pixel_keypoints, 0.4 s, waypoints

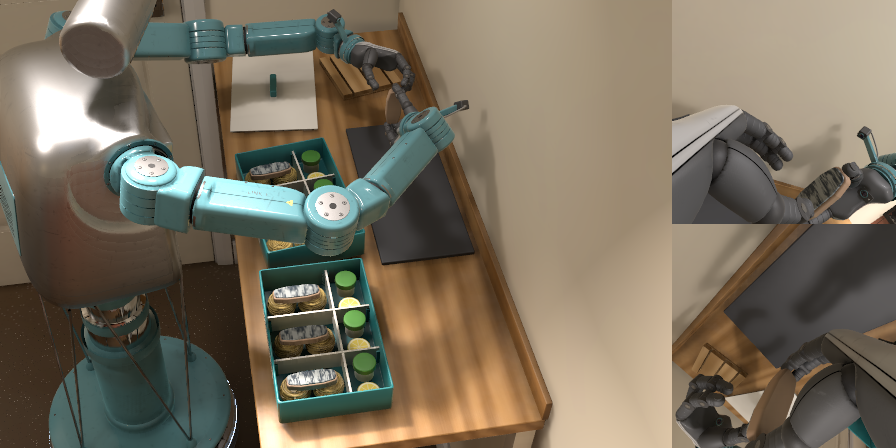R 120 -236 1909, -32 -70 64, -4 68 73, 80, tips 15 1 125, 21 95 125, 4 96 125. L 111 -292 1956, 10 74 -66, -99 4 -10, 44, tips 15 -17 124, 21 -76 125, 4 -76 126. Base. Camera 1386, 0 -70 -71

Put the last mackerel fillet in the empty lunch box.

R580383500560301503556349497t500507500i500494501m500498500 L545241497537295497567293497t500500500i500500500m500500500 B500500500
